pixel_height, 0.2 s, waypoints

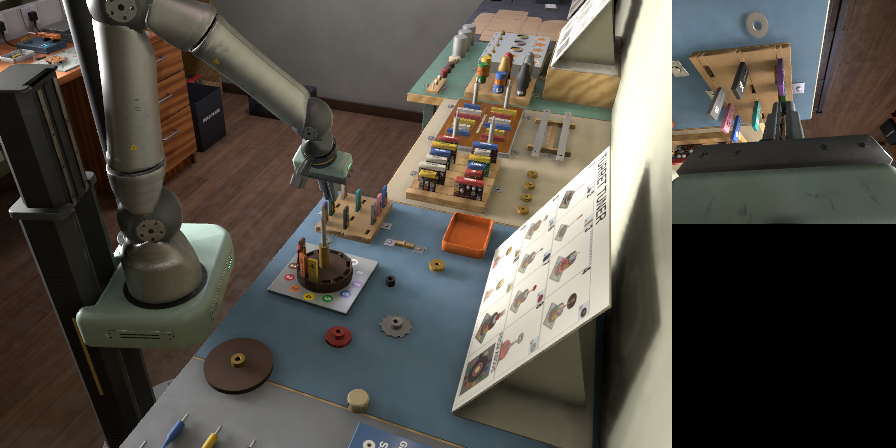R -16 636 1038, 14 93 35, -92 0 38, 5. Base. Camera 703, 0 57 82, 100 1 0

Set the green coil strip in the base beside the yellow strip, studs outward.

R330193067500500500495 B500500500
